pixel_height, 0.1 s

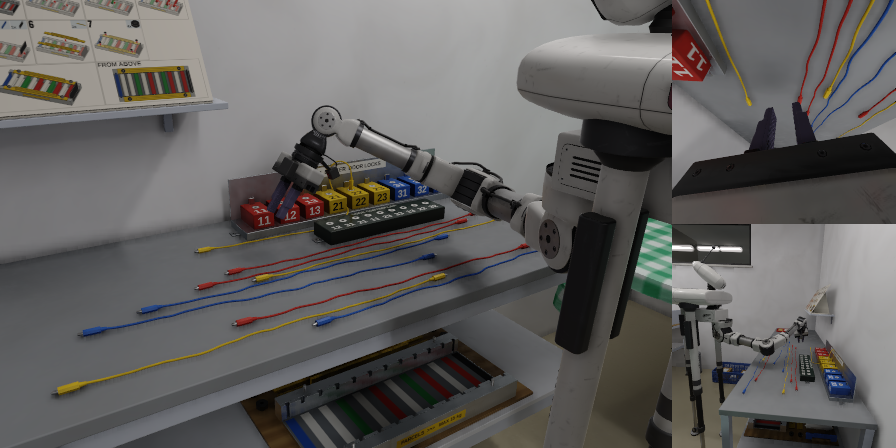R -131 399 1118, -49 84 -23, 66 19 -73, 24. Base. Camera 511, 0 36 93, 100 0 0

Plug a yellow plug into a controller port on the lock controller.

R257217096484511505500
